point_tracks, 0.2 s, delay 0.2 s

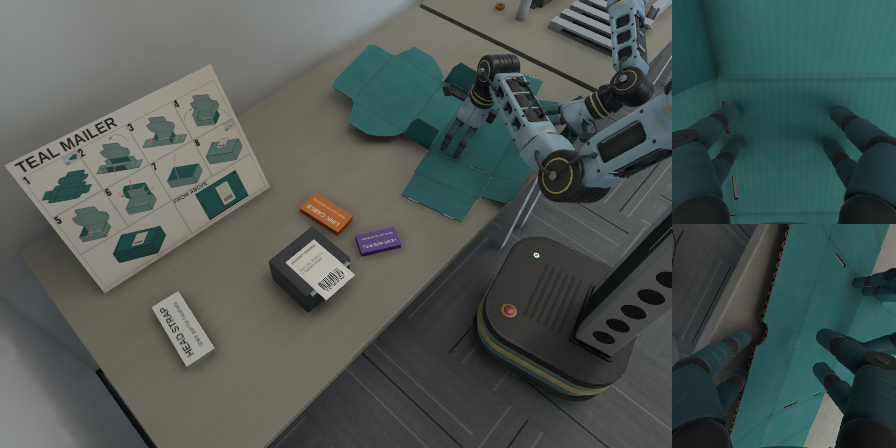R 492 -210 1162, -63 37 68, -76 -46 -45, 58, tips 19 -37 131, 19 37 131, -19 37 131, -19 -39 131. L 310 -217 1192, -15 48 86, 55 -69 48, 81, tips 19 48 131, 19 -49 131, -19 -49 131, -19 48 131. Base. Camera 1619, -1 -58 -81
0: (584.2, 111.3, 1.081)
1: (544.7, 145.9, 1.180)
2: (526.6, 128.6, 1.145)
3: (0.019, -0.037, 0.131)
4: (0.019, 0.037, 0.131)
5: (-0.019, 0.037, 0.131)
6: (-0.019, -0.039, 0.131)
10: (477.8, 102.9, 1.089)
11: (466.7, 124.7, 1.216)
12: (449.7, 148.7, 1.168)
13: (0.019, 0.048, 0.131)
14: (0.019, -0.049, 0.131)
15: (-0.019, -0.049, 0.131)
16: (-0.019, 0.048, 0.131)
base: (0.000, 0.000, 0.000)

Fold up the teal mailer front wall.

0: (586.5, 107.5, 1.072)
1: (546.5, 142.7, 1.171)
2: (528.4, 125.7, 1.135)
4: (0.019, 0.036, 0.131)
6: (-0.019, -0.034, 0.131)
10: (477.3, 105.9, 1.094)
11: (466.1, 127.2, 1.222)
12: (449.2, 151.3, 1.173)
13: (0.019, 0.049, 0.131)
16: (-0.019, 0.049, 0.131)
